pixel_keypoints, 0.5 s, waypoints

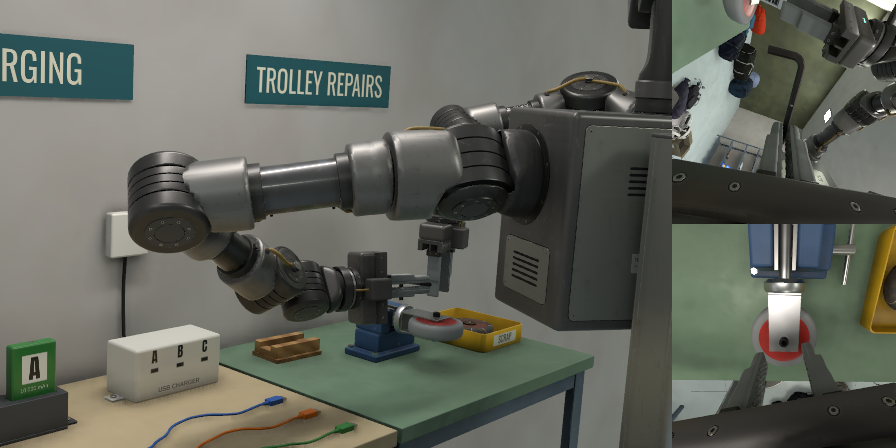R 185 114 1666, -6 99 15, 47 -11 87, 40. L 135 97 1476, 90 -2 44, -1 -100 -2, 6. Base. Camera 1352, 6 -99 -15

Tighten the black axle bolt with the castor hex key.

R607459496605562494600553498 L535591517599577517599594516 B500500501
